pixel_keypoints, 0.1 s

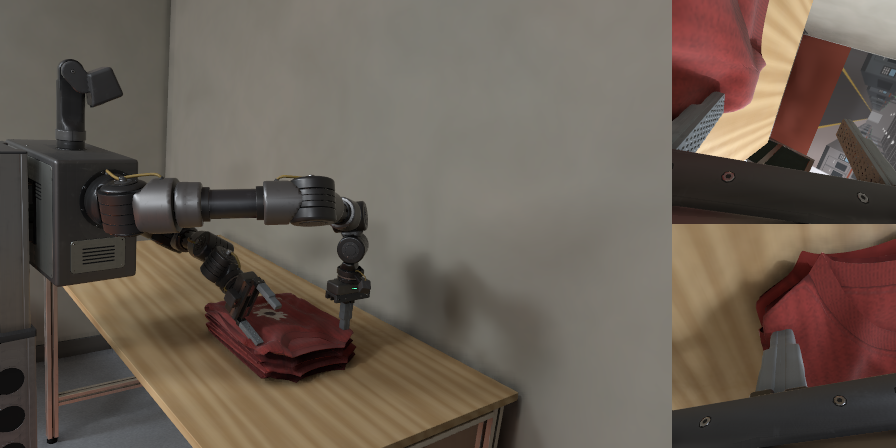R 22 260 1498, -10 97 22, -79 5 -61, 0. L -163 231 1348, 63 61 -49, 41 -79 -46, 110. Base. Camera 665, 10 -97 -22

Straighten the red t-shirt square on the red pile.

R512584501511649502504652499 L402595500441615499420676501 B500500500
